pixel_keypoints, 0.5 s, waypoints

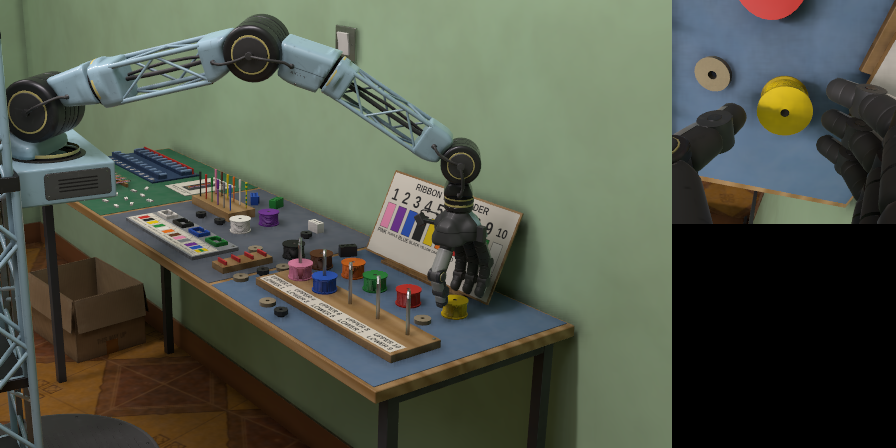R 249 137 2073, 0 95 31, 65 -23 73, 70, tips 0 -47 176, 30 45 178, 0 46 178, -30 45 178. Base. Camera 821, 1 -95 -31

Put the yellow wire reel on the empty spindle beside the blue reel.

R620533504608622507627607501t500511499i500489500m500490500r500489500
